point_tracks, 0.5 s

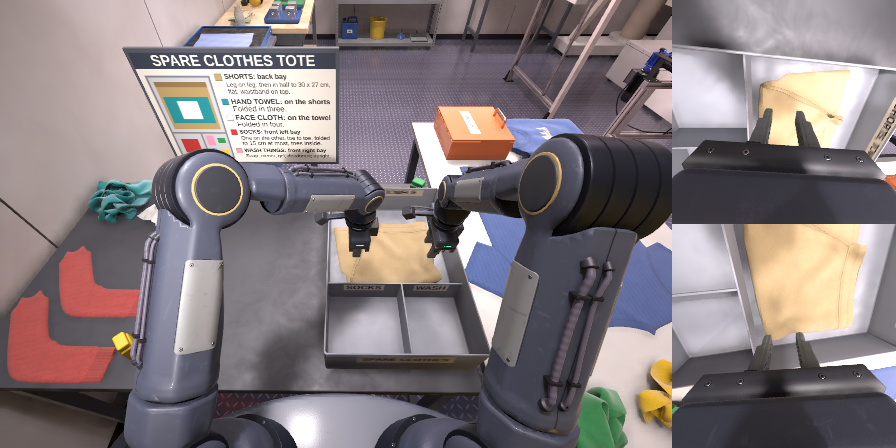R 247 60 775, 0 55 84, 1 -84 55, 33. L 53 58 777, 0 55 84, 0 -84 55, 33. Base. Head 0 49. Camera 785, 0 -66 -75
0: (443.8, 220.4, 0.675)
1: (431.3, 255.1, 0.761)
2: (427.8, 237.0, 0.790)
10: (358.3, 219.8, 0.676)
11: (354.9, 236.6, 0.791)
12: (355.7, 254.3, 0.763)
base: (0.000, 0.000, 0.000)
head: (0.000, 0.850)

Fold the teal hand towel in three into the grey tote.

0: (443.2, 220.3, 0.675)
1: (430.9, 255.0, 0.760)
2: (427.5, 237.0, 0.790)
10: (357.7, 219.7, 0.676)
11: (354.5, 236.6, 0.791)
12: (355.2, 254.3, 0.762)
base: (0.012, 0.115, -0.003)
head: (0.002, 0.848)
